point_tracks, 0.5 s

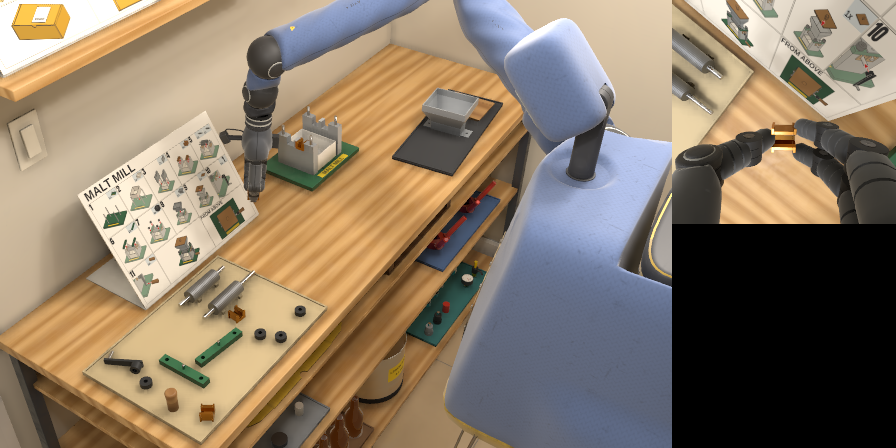R -195 -85 1923, -11 78 61, -5 -62 78, 20, tips 0 -22 176, 15 20 178, -15 21 178. Base. Camera 1297, 1 -78 -63
0: (255.8, 145.2, 1.849)
1: (252.9, 192.5, 1.907)
2: (253.4, 182.7, 1.938)
3: (0.000, -0.022, 0.176)
4: (0.015, 0.020, 0.178)
5: (-0.015, 0.021, 0.178)
base: (0.000, 0.000, 0.000)

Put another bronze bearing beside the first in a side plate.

0: (278.3, 106.8, 1.951)
1: (271.3, 150.5, 2.015)
2: (274.2, 145.6, 2.034)
3: (0.000, -0.007, 0.170)
4: (0.015, 0.008, 0.174)
5: (-0.015, 0.006, 0.173)
